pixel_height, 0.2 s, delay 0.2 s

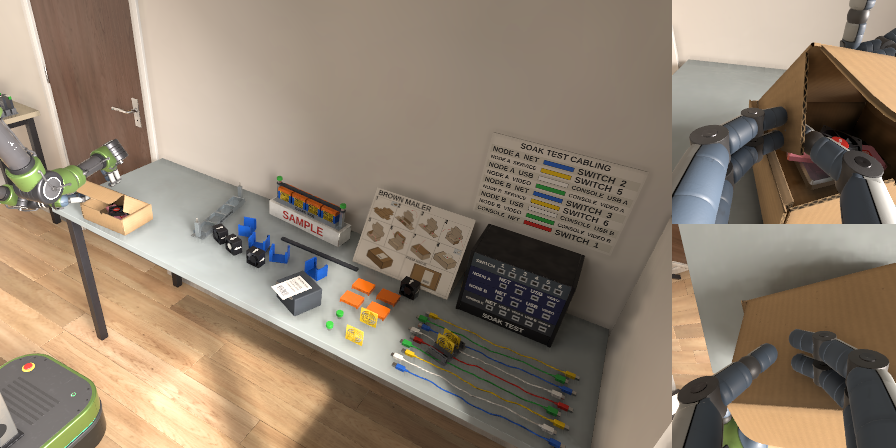R -839 971 1748, -15 92 36, 79 33 -52, 10, tips 0 -14 146, 12 13 146, -12 13 146. L -936 1043 1750, 73 11 67, 68 -9 -73, 0, tips 0 10 145, 12 -6 145, -12 -6 146. Base. Camera 1143, 4 54 84, 100 -7 0

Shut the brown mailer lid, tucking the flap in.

R108182163500500501501t500500500i500500500m500500500 L088193100500500500500t500479488i500507497m500513495 B500500500
